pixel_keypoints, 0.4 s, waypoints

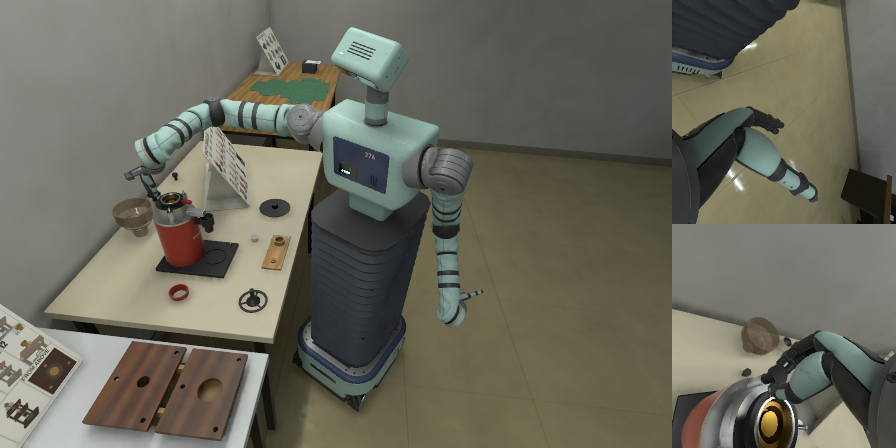R -574 -101 1112, -5 78 62, -67 -48 56, 23, tips 10 22 104, 16 58 105, 2 57 105. L 498 256 1305, 89 -30 35, 26 -30 -92, 81, tips 13 10 103, 18 -89 104, 3 -90 105. Base. Camera 1633, 5 -78 -62

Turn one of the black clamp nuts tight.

R306400500320457497313445504t503493500i501506500m501507500 L608621500 B500500500
